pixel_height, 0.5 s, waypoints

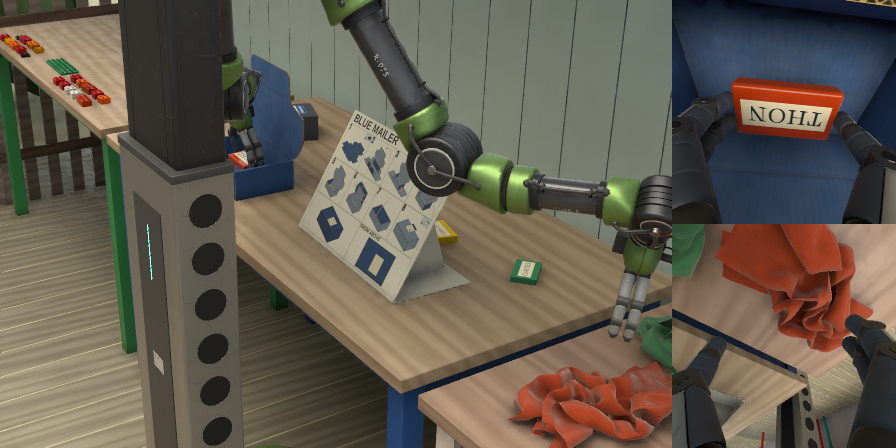R 478 824 1452, -13 99 5, -30 0 -96, 117, tips 0 -68 146, 12 66 147, -12 67 146. L -230 934 2445, 12 99 6, -50 1 87, 95, tips 0 58 146, 12 -54 147, -12 -55 147. Base. Camera 995, 0 42 91, 100 0 0

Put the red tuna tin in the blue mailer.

R623309171500500500499t500500500i500500500m500500500 L245168026500500500485t500488501i500511501m500510501 B500500500
